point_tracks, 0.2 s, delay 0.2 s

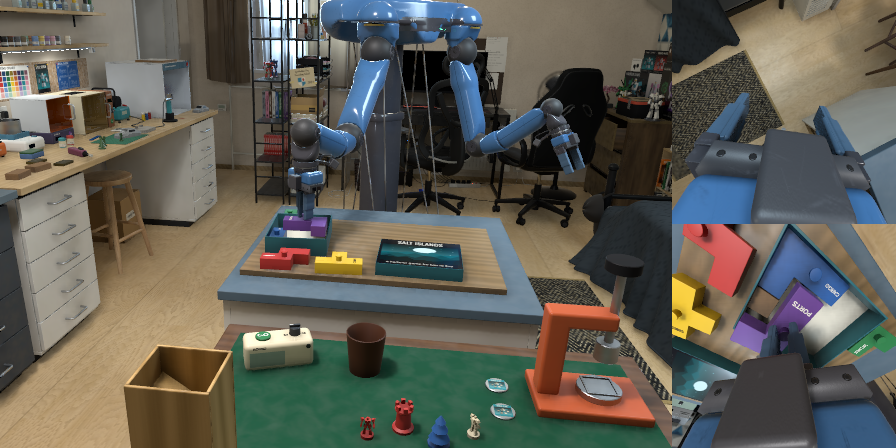R -84 -28 1535, -2 95 33, -66 -25 70, 16. L 838 -196 1960, 35 94 -4, -68 23 -70, 94. Base. Camera 592, 2 -94 -33
0: (304.4, 170.1, 1.496)
1: (308.5, 214.3, 1.522)
2: (300.4, 211.1, 1.547)
10: (561.0, 135.3, 1.965)
11: (567.1, 169.7, 1.921)
12: (579.4, 164.7, 2.000)
base: (0.000, 0.000, 0.000)

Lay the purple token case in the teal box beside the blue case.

0: (304.9, 173.4, 1.499)
1: (307.2, 216.7, 1.531)
2: (302.7, 214.9, 1.545)
